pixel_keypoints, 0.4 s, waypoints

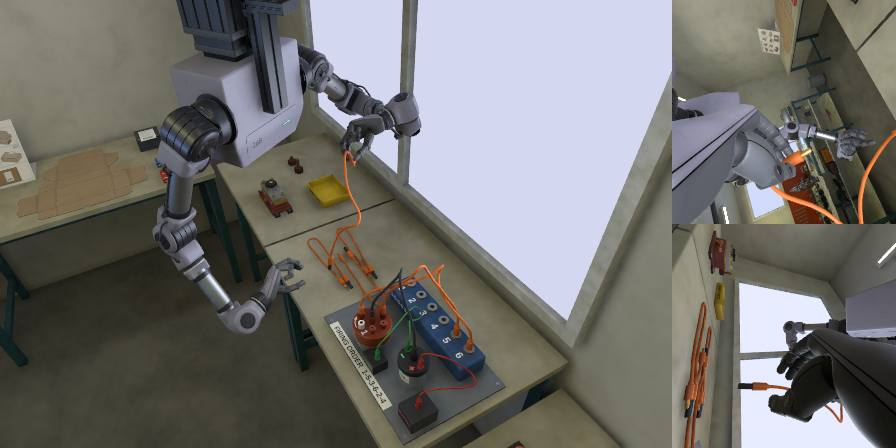R -111 157 1402, 91 -11 41, -23 -94 26, 30, tips 15 24 124, 23 70 125, 5 69 125, -11 40 66, -27 38 60. L 46 -198 1341, -34 86 -38, 92 21 -34, 7, tips 14 -34 125, 21 -57 126, 5 -56 125, -12 -43 56, -28 -40 51. Base. Camera 1983, -6 -77 -64

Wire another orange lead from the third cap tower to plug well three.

R431588501472584502463560510t500500500i500500500m500500500r500500499l500500500 L527352501518400502512398500t505466485i499517493m500513493r500501501l500501501 B500500500
